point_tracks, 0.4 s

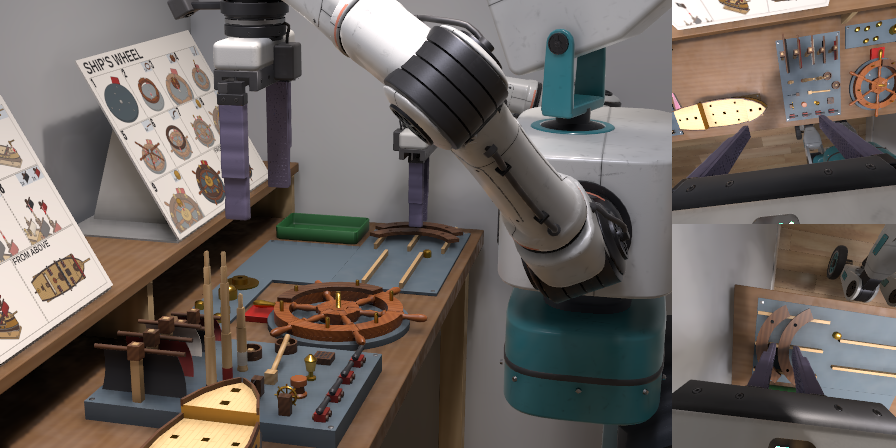R 148 -12 2020, 0 96 27, -27 26 -93, 30. L -82 -35 1199, 1 96 28, 26 -27 93, 128. Base. Camera 584, -1 -96 -27
0: (418.4, 150.9, 1.987)
1: (420.0, 212.6, 2.043)
2: (414.4, 219.7, 1.997)
10: (255.7, 78.4, 1.166)
11: (279.4, 174.4, 1.267)
12: (235.2, 207.8, 1.130)
base: (0.000, 0.000, 0.000)

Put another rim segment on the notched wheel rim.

0: (418.2, 159.3, 1.991)
1: (419.8, 220.6, 2.047)
2: (414.2, 227.9, 2.001)
10: (255.4, 78.6, 1.166)
11: (279.2, 174.6, 1.268)
12: (234.9, 208.0, 1.130)
